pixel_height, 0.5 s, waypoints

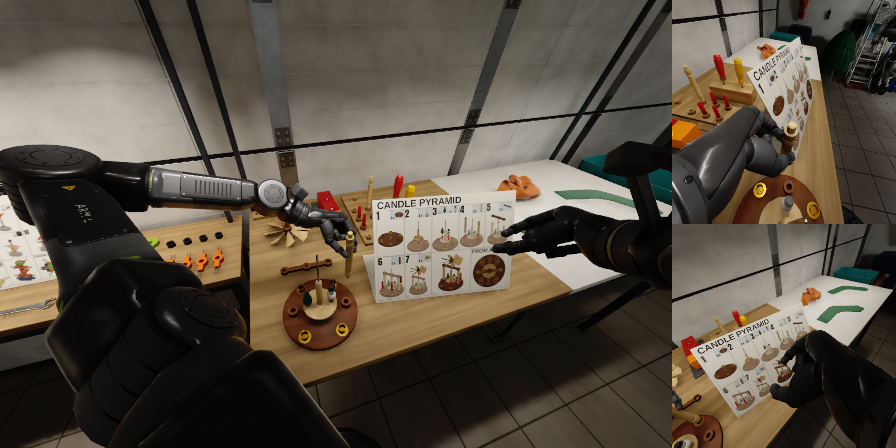R 290 268 280, -46 77 45, 70 0 71, 21, tips 15 21 124, 15 72 126, 6 44 75, -10 40 66, -21 39 59. L 27 402 383, 47 74 -49, -73 0 -69, 3, tips 16 -35 124, 16 -61 125, 7 -45 63, -10 -43 56, -22 -42 50. Base. Head 44 39. Camera 603, 0 64 77, 100 1 0

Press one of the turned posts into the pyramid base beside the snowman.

R505239334500500500501t500500500i500500500m500500500r500500500l500500500 L346275146500521499497t502487496i502514495m500500499r500499499l501500500 B500500500
